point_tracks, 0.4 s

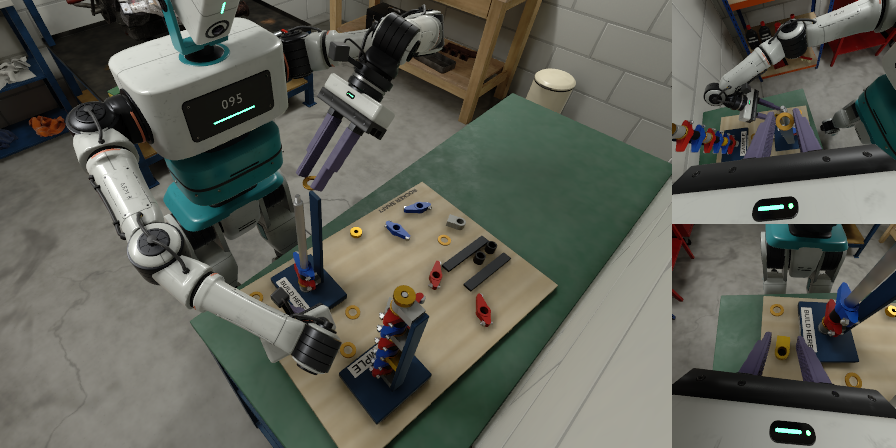R -118 200 842, -34 4 94, 86 -38 33, 46. L -43 -83 691, -53 79 30, -61 -60 51, 34. Base. Camera 835, 1 -65 -76
0: (293.7, 328.1, 0.729)
1: (265.7, 323.6, 0.831)
2: (293.8, 309.3, 0.853)
10: (347.5, 116.1, 0.655)
11: (302.1, 167.8, 0.705)
12: (319.8, 184.2, 0.677)
base: (0.000, 0.000, 0.000)

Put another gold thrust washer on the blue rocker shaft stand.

10: (333.8, 125.6, 0.644)
11: (289.7, 178.6, 0.690)
12: (304.0, 192.7, 0.668)
